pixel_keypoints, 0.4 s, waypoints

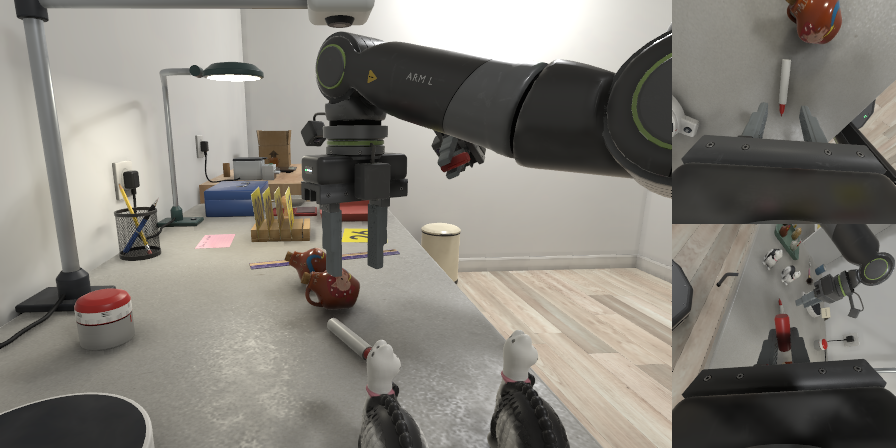R 186 -96 694, -36 62 -70, -60 -73 -34, 16. L 22 42 488, 1 98 21, 88 -11 47, 45. Camera 259, -1 -98 -22

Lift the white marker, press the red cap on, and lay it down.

R623361501614419497608404505 L518396500
